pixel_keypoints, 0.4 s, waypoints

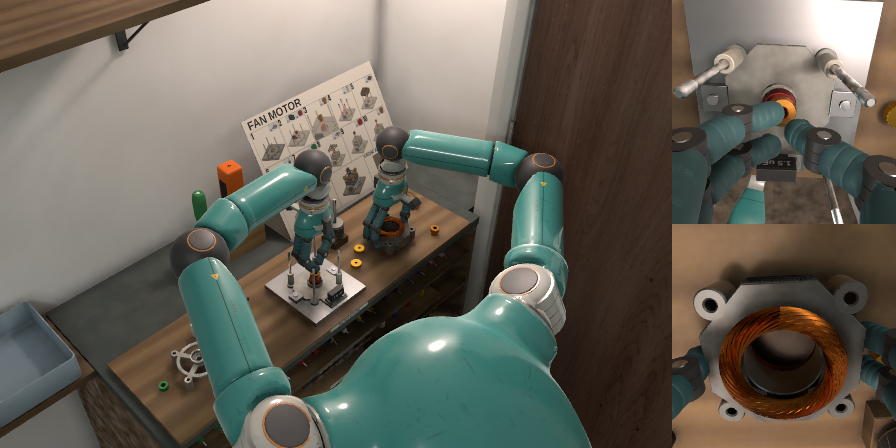R 122 13 1544, 2 77 64, -72 46 -53, 85, tips 0 -52 145, 12 51 147, -12 51 147. L -42 78 1399, 0 77 63, 71 -45 54, 0, tips 0 9 144, 12 -8 146, -12 -9 146. Base. Camera 1046, -1 -77 -64

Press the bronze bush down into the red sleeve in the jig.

R554444500565494498538521503t500541492i500466496m500466496 L477491503483553505474562503t500501501i500499500m500499500
